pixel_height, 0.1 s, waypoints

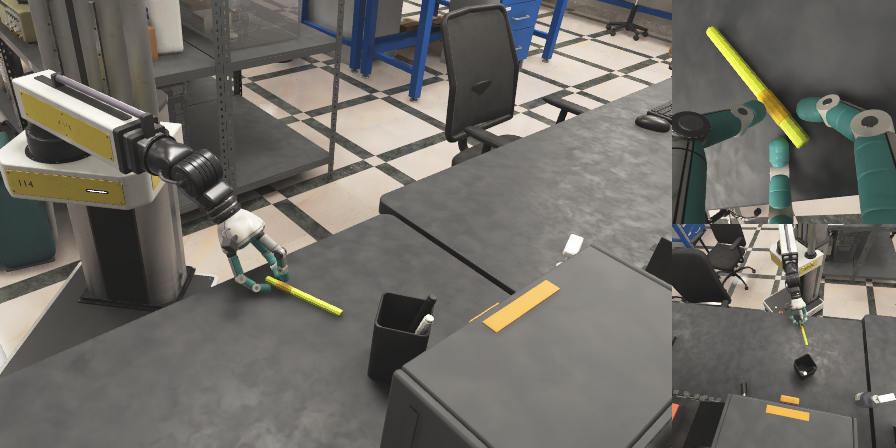R -74 729 840, 60 75 -29, -67 67 33, 32, tips 0 -25 146, 22 8 145, -22 8 145. Camera 746, 4 58 82, 100 -6 0

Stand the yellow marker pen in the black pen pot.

R273279013500500501503t500500500i501505501m499505501
